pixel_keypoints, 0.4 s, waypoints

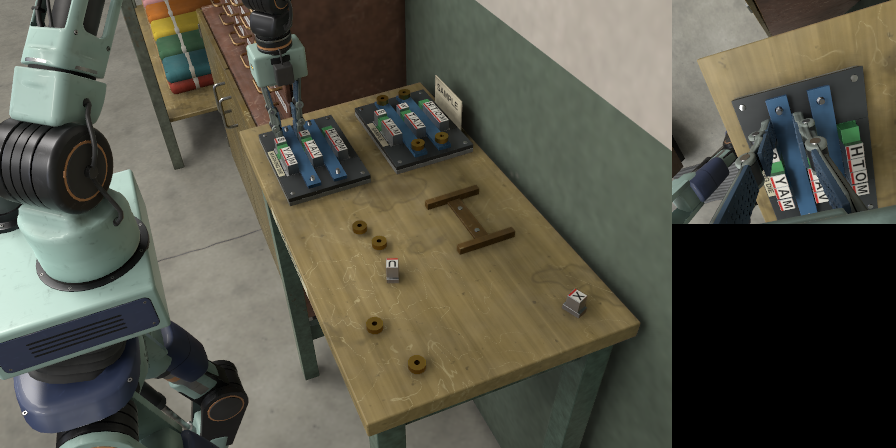R -94 -187 1277, 8 73 68, 94 -28 19, 24. Base. Camera 1622, -9 -73 -68

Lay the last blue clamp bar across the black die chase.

R443279500439364499464353501 B500500500
